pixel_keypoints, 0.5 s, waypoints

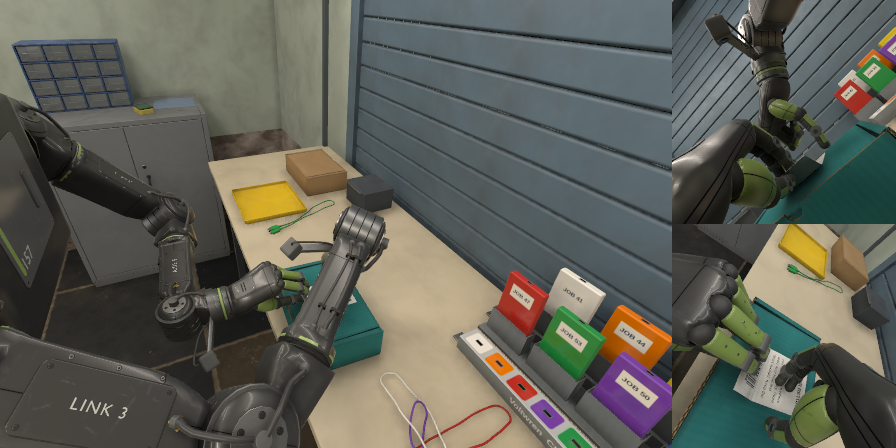R -2 146 696, 1 91 42, -22 -41 88, 36, tips 15 21 125, 23 71 125, 6 73 125, -10 40 66, -21 39 59. L -66 141 694, 70 25 66, -58 74 33, 0, tips 15 -42 124, 23 -55 124, 6 -53 125, -10 -43 56, -22 -42 51. Base. Camera 592, 2 -84 -55

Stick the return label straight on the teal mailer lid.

R498537508501631503495603510t500500500i501503501m500500500r500500499l500500500 L413593499463610499469600499t498490496i500505499m500506497r500501500l500500500 B500500500
